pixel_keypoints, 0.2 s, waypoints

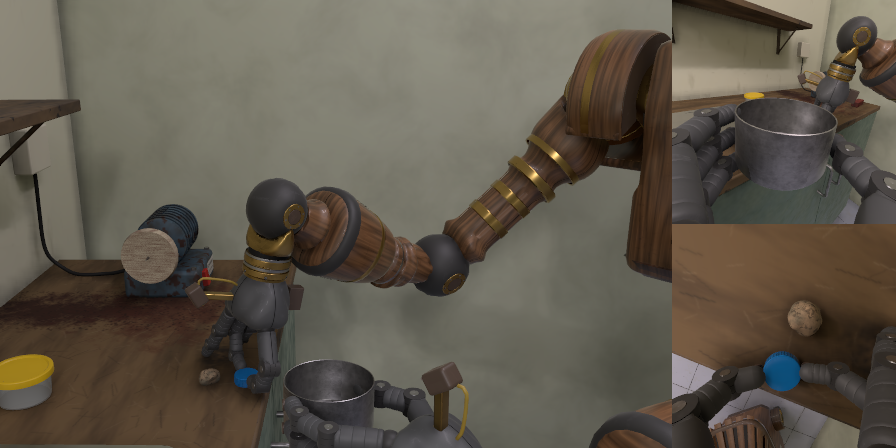R -119 204 887, -20 96 22, -48 -29 83, 27, tips 0 -25 129, 23 89 140, 0 20 130, -23 97 134. L -1 172 624, -74 -22 63, 67 -21 71, 78, tips 0 47 145, 23 -47 146, 0 -48 146, -23 -39 146. Camera 1228, -1 -96 -28

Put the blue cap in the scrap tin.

R425589493414726500405709486t500503499i500504497m500495498r500495504 L607857500526750492467804509t500488499i500510500m500510500r500500500
